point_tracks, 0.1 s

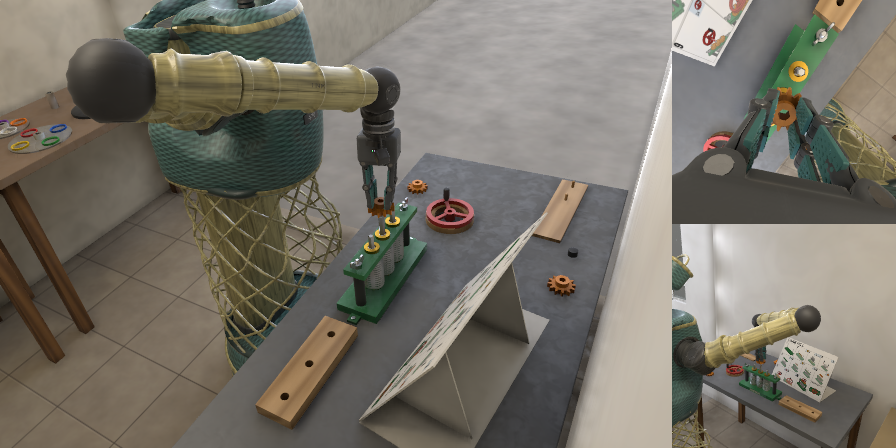R 93 -60 1128, 7 85 52, -96 -9 27, 24. Base. Camera 862, -10 -80 -59
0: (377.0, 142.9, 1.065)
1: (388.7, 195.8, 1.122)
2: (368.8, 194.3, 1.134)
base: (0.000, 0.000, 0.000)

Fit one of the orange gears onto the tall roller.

0: (377.8, 145.3, 1.068)
1: (384.1, 197.5, 1.128)
2: (374.8, 196.8, 1.134)
